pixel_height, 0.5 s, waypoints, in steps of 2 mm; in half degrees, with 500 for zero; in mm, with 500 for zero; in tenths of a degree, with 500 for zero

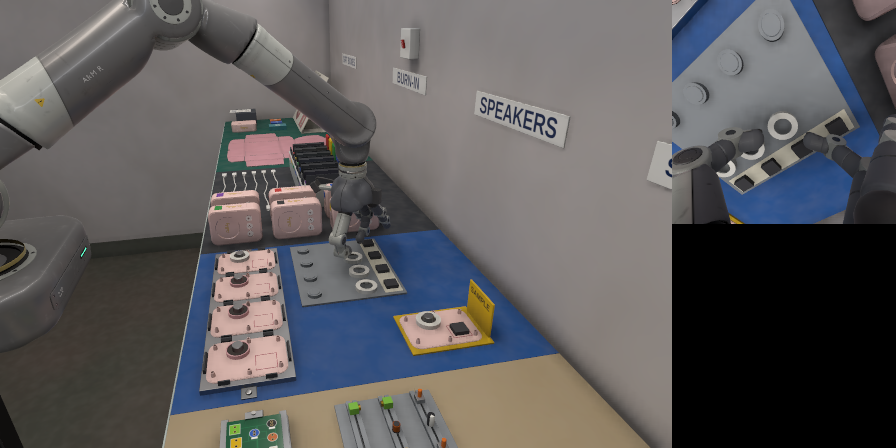R 30 470 910, 0 100 2, 48 -2 88, 47, tips 0 -36 158, 30 125 157, 0 34 160, -30 124 157. Base. Camera 1307, -1 41 91, 100 2 0

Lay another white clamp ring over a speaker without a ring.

R352257405500500499501t500500501i500500500m500500500r500500500 B500500500
